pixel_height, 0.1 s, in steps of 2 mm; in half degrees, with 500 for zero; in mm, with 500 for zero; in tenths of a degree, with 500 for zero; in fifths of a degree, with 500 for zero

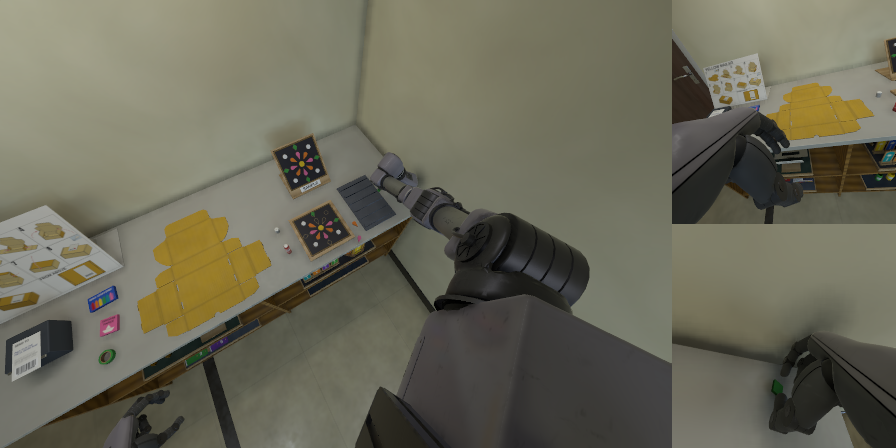R 311 871 593, 0 100 0, 100 0 6, 13, tips 16 26 109, 22 64 110, 5 44 74, -11 40 66, -27 38 59. L -383 647 -167, 22 94 26, 76 -1 -64, 50, tips 15 -14 124, 23 -79 125, 5 -79 125, -11 -41 66, -27 -38 59. Base. Head -60 65. Camera 1660, 0 90 43, 100 0 0

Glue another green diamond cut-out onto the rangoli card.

R402188391500500500497t500502500i500495500m500500500r500500499l500500499 L169409506t500500500i500501500m500499500r500500499l500500500 B500500500
